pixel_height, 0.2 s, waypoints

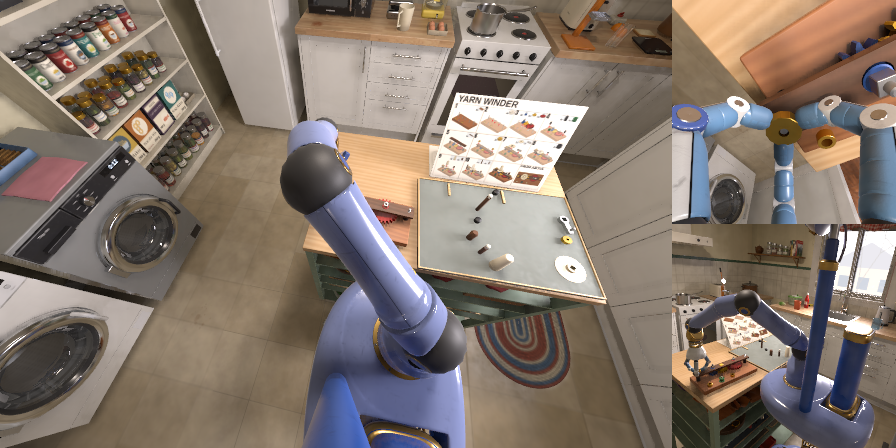R -32 636 492, -1 100 1, 26 1 -96, 23, tips 0 -19 131, 17 9 132, -17 9 131. Base. Camera 712, 0 87 50, 100 0 0

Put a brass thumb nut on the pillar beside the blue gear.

R326192077500499500499t500499500i500500499m499500500 B500500500
